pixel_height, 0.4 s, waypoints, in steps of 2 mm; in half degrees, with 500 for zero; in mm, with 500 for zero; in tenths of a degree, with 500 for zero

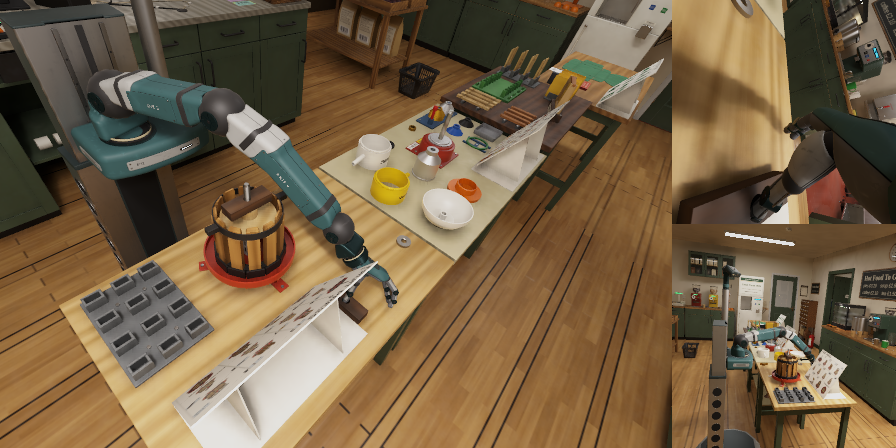R 193 774 486, -2 93 -38, 100 3 4, 96, tips 13 -15 122, 22 106 124, 4 106 125. Base. Camera 1585, 10 71 70, 99 -13 0

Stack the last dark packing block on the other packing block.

R367299402500500499495t504505502i500500500m500500500 B500500500
